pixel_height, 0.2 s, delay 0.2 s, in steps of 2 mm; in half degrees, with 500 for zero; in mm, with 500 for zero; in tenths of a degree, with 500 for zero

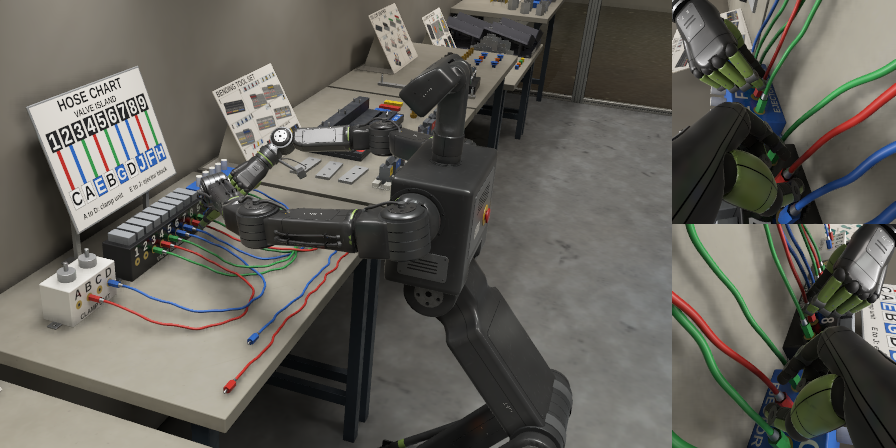R -245 908 2035, -54 83 18, -37 -4 -93, 11, tips 15 28 124, 15 66 126, 6 43 74, -10 40 66, -22 39 59. L -305 907 1883, -51 83 24, -36 4 -93, 11, tips 15 -28 125, 15 -66 126, 6 -43 74, -10 -40 66, -22 -39 59. Base. Camera 1804, 2 43 90, 100 -5 0

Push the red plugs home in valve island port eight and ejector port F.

R233201448500500500492t500505500i501493500m500500500r500500500l501500500 L204223449500500500491t500494500i501506500m500500500r500500500l501500499 B500500500
